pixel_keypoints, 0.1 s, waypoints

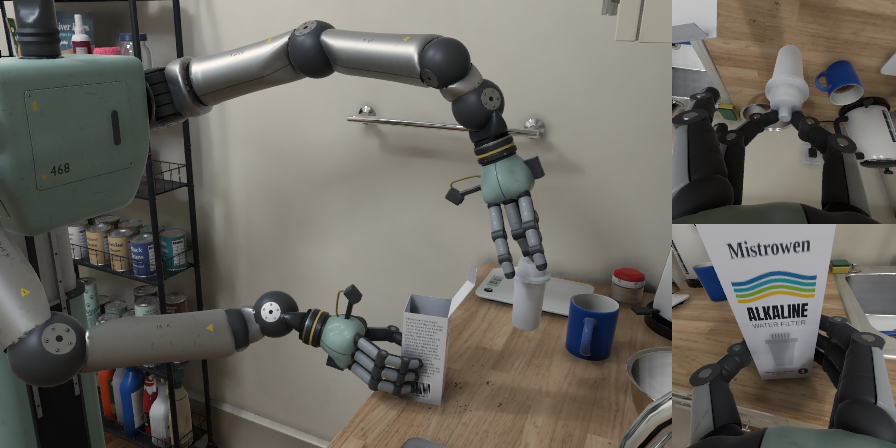R 120 215 945, 94 29 -19, -28 31 -91, 62, tips 0 -41 145, 23 38 147, 0 38 147, -23 38 147. L 300 38 912, 38 92 7, 46 -26 85, 10, tips 0 16 145, 23 -78 145, 0 -12 146, -23 -77 145. Camera 558, 0 -95 -32

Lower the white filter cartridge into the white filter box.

R503665500579687493571720506t500505500i500498499m500498499r500498499 L661351476690464463684468474t500493498i500500500m500512495
